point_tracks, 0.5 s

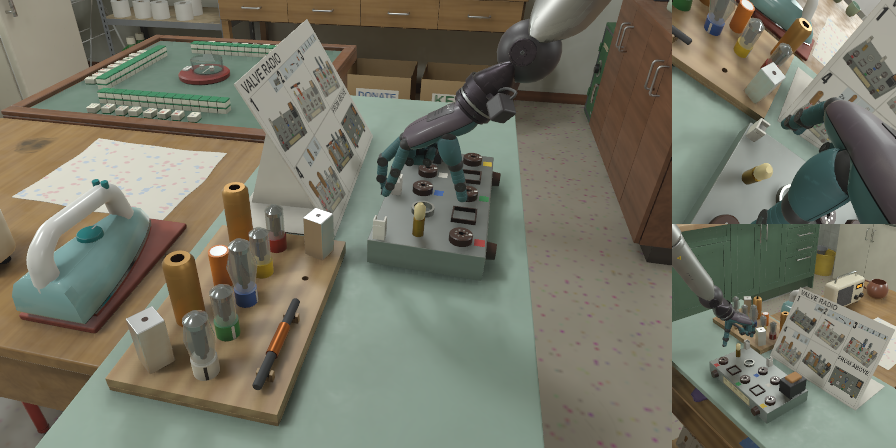R 130 -51 779, 1 83 56, -97 -13 21, 96, tips 15 -11 123, 23 101 126, 6 104 125, -10 40 66, -21 39 60. Base. Camera 525, -1 -83 -56
0: (428.9, 112.9, 0.712)
1: (461.2, 193.4, 0.767)
2: (383.3, 184.5, 0.791)
3: (0.015, -0.011, 0.123)
4: (0.023, 0.101, 0.126)
5: (0.006, 0.104, 0.125)
6: (-0.010, 0.040, 0.066)
7: (-0.021, 0.039, 0.060)
base: (0.000, 0.000, 0.000)

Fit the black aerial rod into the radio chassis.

0: (414.1, 127.1, 0.688)
1: (429.3, 207.7, 0.750)
2: (379.0, 199.4, 0.764)
3: (0.015, 0.014, 0.124)
4: (0.024, 0.081, 0.126)
5: (0.006, 0.080, 0.125)
7: (-0.022, 0.039, 0.059)
